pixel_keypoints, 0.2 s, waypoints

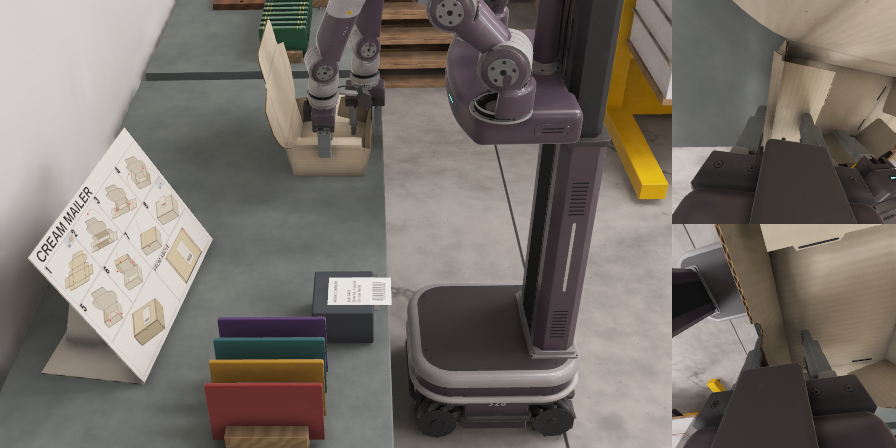R 74 -236 2158, 4 81 58, -100 0 6, 48. L -24 -185 2011, 3 69 72, 4 -72 69, 50. Base. Camera 1103, -3 -81 -58

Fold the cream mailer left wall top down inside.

R528287498542352498515352498 L487320501490368499488394502 B500500500
